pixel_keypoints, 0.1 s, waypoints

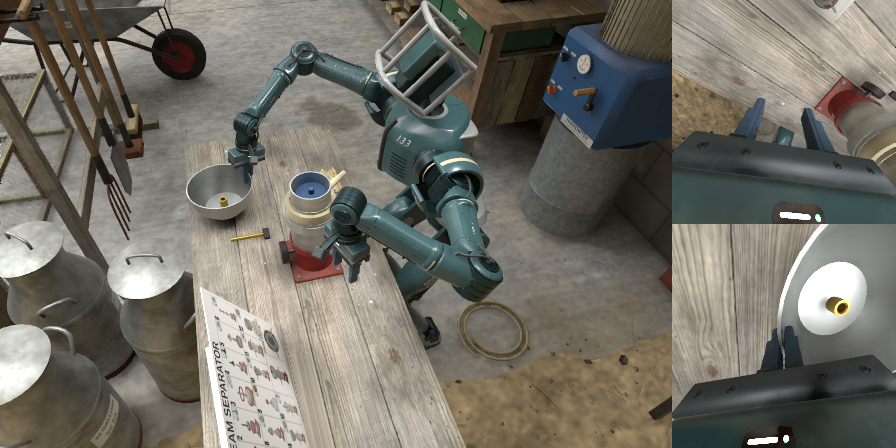R -298 -152 1552, -11 73 68, -80 34 -49, 5. L 22 104 1078, -2 68 74, -56 -62 55, 52. Base. Camera 1854, 1 -68 -74

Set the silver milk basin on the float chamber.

R411378483413422482409424485 L510515499500550499517581500 B500499500
